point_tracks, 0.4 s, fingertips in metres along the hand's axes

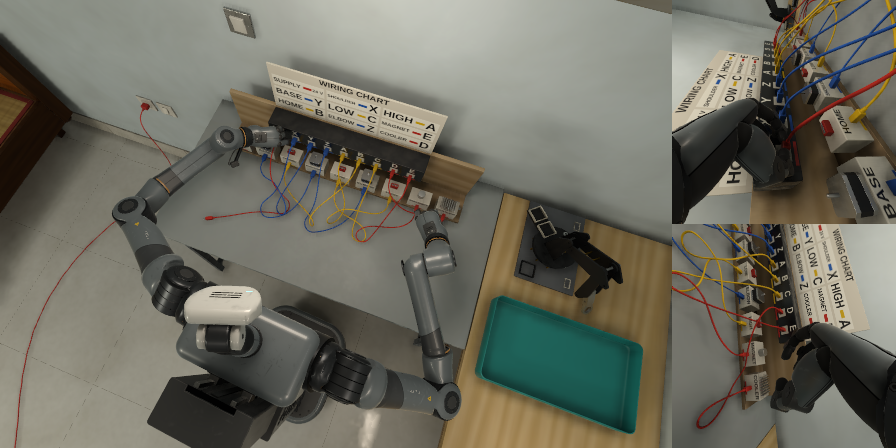R 294 3 1170, 43 -3 90, -41 -90 17, 16, tips 18 23 107, 26 69 109, 6 44 75, -13 40 67. L -199 -310 1337, 26 -38 89, -97 -10 24, 1, tips 17 -33 108, 25 -55 109, 6 -45 63, -14 -43 57. Base. Camera 2108, 0 -34 -94
0: (421.5, 225.3, 1.062)
1: (433.0, 229.2, 1.167)
2: (427.6, 218.7, 1.173)
3 thumb: (0.018, 0.023, 0.107)
4 index: (0.026, 0.069, 0.109)
5 middle: (0.006, 0.044, 0.075)
6 ring: (-0.013, 0.040, 0.067)
10: (264.1, 141.5, 1.230)
11: (275.7, 134.8, 1.339)
12: (281.3, 135.1, 1.334)
13 thumb: (0.017, -0.033, 0.108)
14 index: (0.025, -0.055, 0.109)
15 middle: (0.006, -0.045, 0.063)
16 ring: (-0.014, -0.043, 0.057)
base: (0.000, 0.000, 0.000)

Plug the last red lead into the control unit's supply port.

0: (421.2, 225.0, 1.061)
1: (432.7, 228.9, 1.166)
2: (427.3, 218.4, 1.173)
3 thumb: (0.018, 0.023, 0.108)
6 ring: (-0.013, 0.040, 0.066)
10: (262.9, 142.4, 1.230)
11: (274.6, 134.9, 1.338)
12: (280.0, 135.2, 1.333)
13 thumb: (0.020, -0.050, 0.099)
14 index: (0.024, -0.039, 0.098)
15 middle: (0.006, -0.045, 0.064)
